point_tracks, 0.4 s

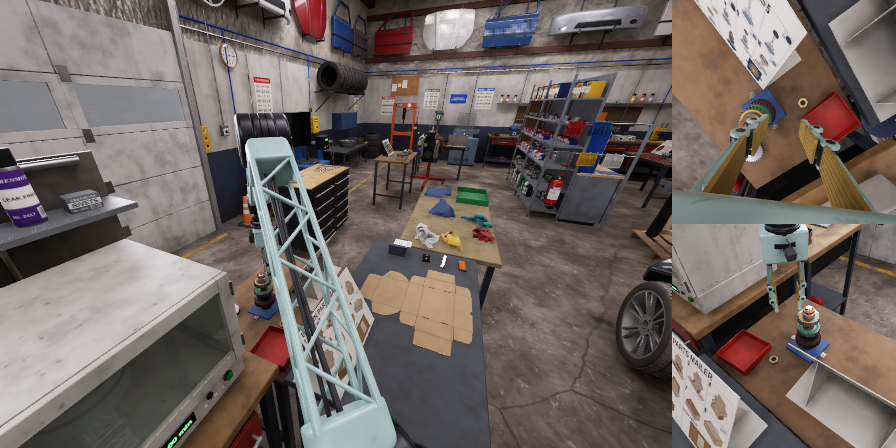R -313 219 1182, 0 90 43, 39 39 -83, 62. Camera 989, 0 -90 -43
0: (264.4, 247.9, 1.130)
1: (266.1, 265.5, 1.216)
2: (269.2, 275.2, 1.147)

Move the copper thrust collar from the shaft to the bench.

0: (260.6, 243.5, 1.148)
1: (265.1, 260.6, 1.237)
2: (262.4, 270.8, 1.163)
